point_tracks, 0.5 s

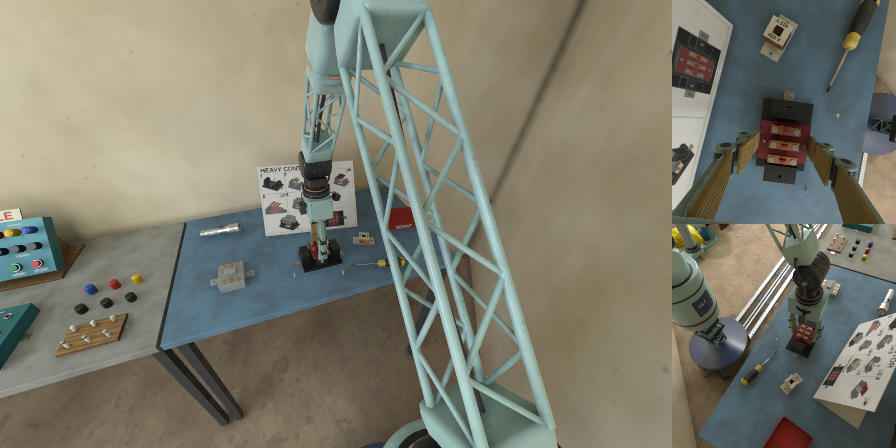R -65 84 959, 0 79 61, 32 58 -75, 89. Base. Head -20 38. Camera 725, 0 -79 -61
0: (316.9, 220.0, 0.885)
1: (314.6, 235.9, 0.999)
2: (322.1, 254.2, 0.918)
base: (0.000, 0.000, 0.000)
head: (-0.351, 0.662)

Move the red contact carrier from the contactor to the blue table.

0: (313.4, 211.1, 0.853)
1: (311.8, 229.4, 0.964)
2: (318.6, 246.0, 0.890)
